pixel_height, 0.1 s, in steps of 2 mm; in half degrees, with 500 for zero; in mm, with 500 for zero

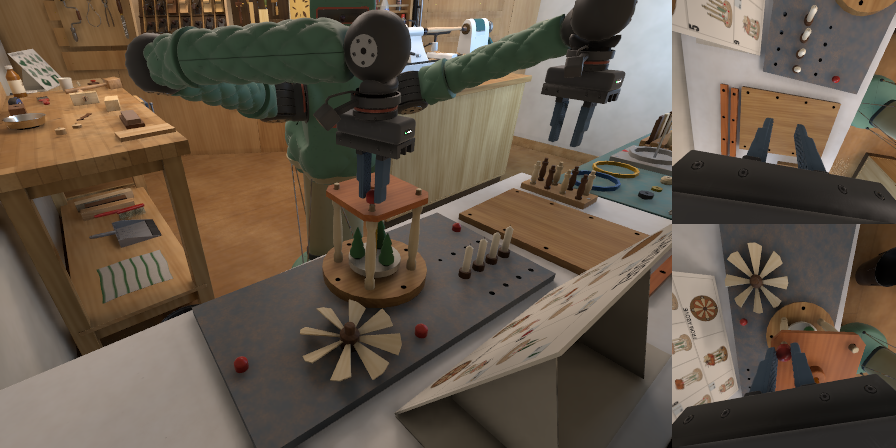R 54 252 535, 0 100 0, -75 0 66, 20. L 432 217 690, 0 100 0, -55 0 83, 31. Camera 1287, -1 50 87, 100 2 0

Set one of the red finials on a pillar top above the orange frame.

R372193516500500500480 L564137535
